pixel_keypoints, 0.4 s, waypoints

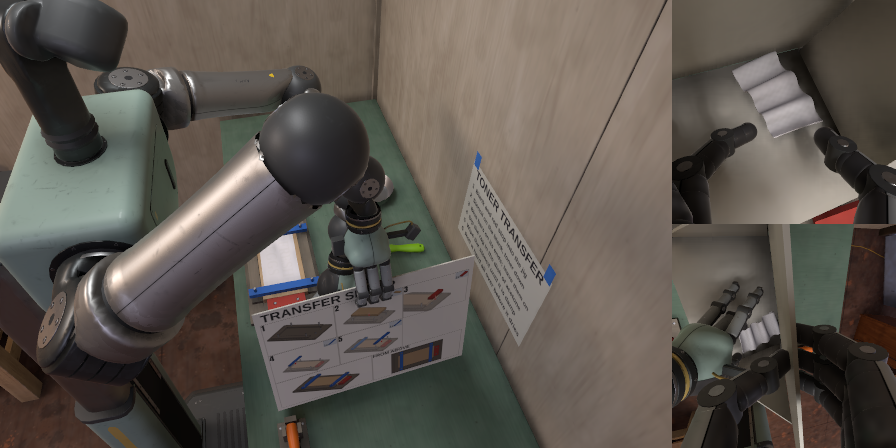R 60 123 891, 9 83 55, 26 51 -82, 0, tips 0 -2 143, 23 13 146, 0 13 146, -23 13 145. L -7 229 1049, -12 93 34, -99 -13 -1, 47, tips 0 35 145, 23 -101 130, 0 -30 146, -23 -100 132. Base. Camera 1108, -2 -67 -74

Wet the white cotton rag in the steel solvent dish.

R528519500530594500533604500t500515492i500485492m500486493r500485493 L500603518478673515511679515t500499500i500498499m500498500r500496496 B500500500
